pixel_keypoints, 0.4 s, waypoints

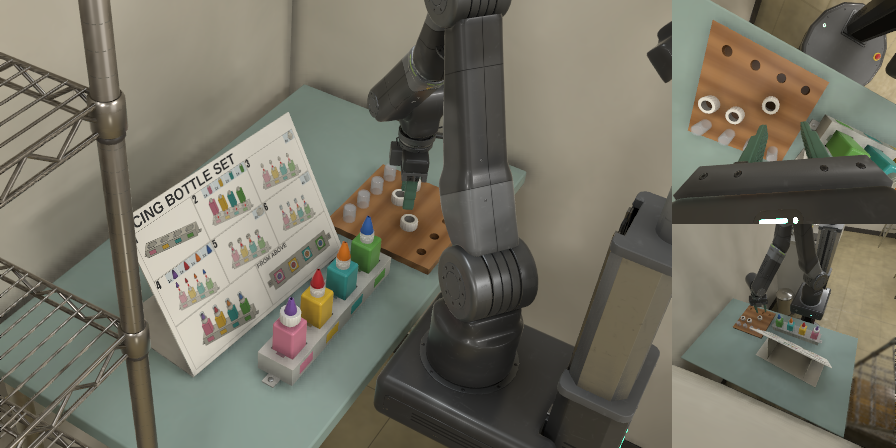R 139 -58 1796, -7 76 65, -2 65 -76, 47. Base. Camera 1242, 6 -75 -65

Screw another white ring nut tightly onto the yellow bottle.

R582400529571455527578487529 B500500500
